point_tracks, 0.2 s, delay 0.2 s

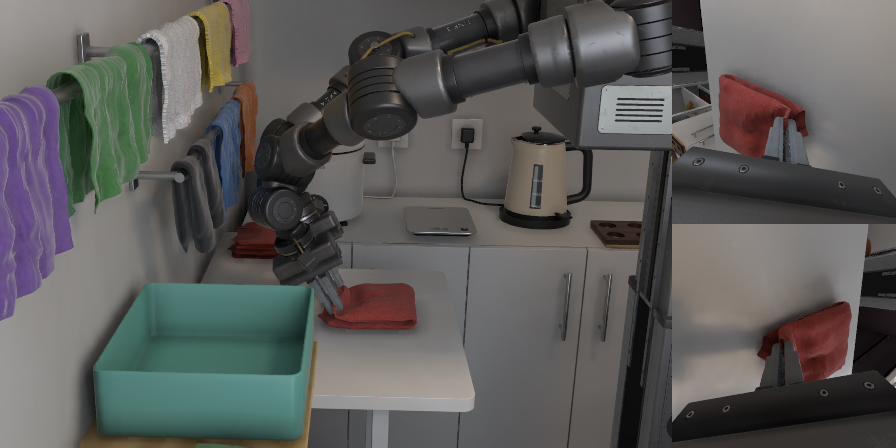R -2 107 1690, 45 88 13, 89 -43 -15, 4. L -4 140 1587, 46 80 38, -89 44 15, 5. Base. Camera 645, 1 -95 -30
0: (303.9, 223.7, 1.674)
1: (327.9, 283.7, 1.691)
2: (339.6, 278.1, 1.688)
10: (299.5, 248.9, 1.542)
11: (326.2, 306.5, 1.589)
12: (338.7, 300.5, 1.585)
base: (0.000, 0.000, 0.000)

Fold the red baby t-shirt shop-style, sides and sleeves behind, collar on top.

0: (303.5, 224.5, 1.675)
1: (326.9, 284.7, 1.693)
2: (339.6, 278.6, 1.689)
10: (299.1, 249.2, 1.542)
11: (326.9, 306.3, 1.589)
12: (337.1, 301.4, 1.586)
